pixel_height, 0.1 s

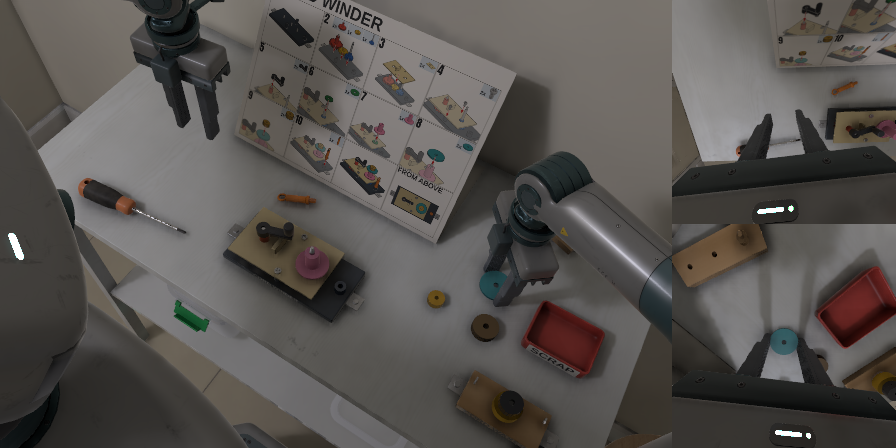R 278 838 420, 0 100 0, 12 0 -99, 49. L -201 721 637, 0 100 0, 90 0 -44, 44. Base. Camera 850, 2 85 53, 100 -3 0

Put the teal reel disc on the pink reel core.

R498278024500500500490
